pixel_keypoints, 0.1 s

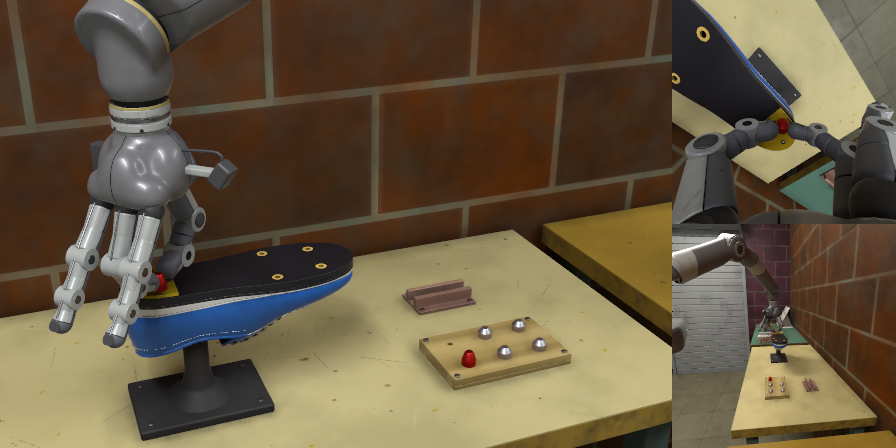R -193 63 955, 1 91 40, -43 37 -83, 10, tips 0 -19 158, 30 112 167, 0 14 160, -30 118 163. Base. Camera 626, -1 -91 -41

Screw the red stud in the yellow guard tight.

R312429501330579494314588508t500507496i500497502m500489494r500492506 B500500500
